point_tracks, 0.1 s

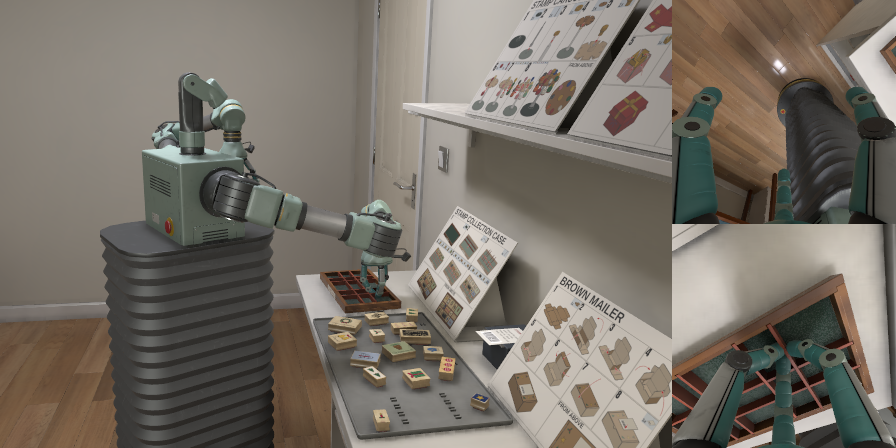R 123 207 1849, 1 98 19, -69 15 -71, 2, tips 0 -7 147, 10 6 147, -7 3 146. L -344 -130 2048, -1 97 25, 100 3 -7, 142, tips 0 82 147, 71 -41 147, -71 -41 147. Base. Camera 1507, 2 -97 -25
0: (375.7, 252.7, 1.826)
1: (377.8, 290.3, 1.857)
2: (373.3, 291.9, 1.842)
3: (0.000, -0.007, 0.147)
4: (0.010, 0.006, 0.147)
5: (-0.007, 0.003, 0.146)
10: (231.8, 148.8, 2.019)
11: (256.6, 185.1, 2.042)
12: (209.1, 183.7, 2.054)
13: (0.000, 0.082, 0.147)
14: (0.071, -0.041, 0.147)
15: (-0.071, -0.041, 0.147)
base: (0.000, 0.000, 0.000)

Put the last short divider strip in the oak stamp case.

0: (375.6, 253.4, 1.827)
1: (377.7, 291.1, 1.857)
2: (373.1, 292.7, 1.841)
3: (0.000, -0.008, 0.147)
4: (0.011, 0.006, 0.147)
5: (-0.008, 0.003, 0.146)
10: (231.9, 148.8, 2.019)
11: (256.6, 185.2, 2.042)
12: (209.2, 183.7, 2.055)
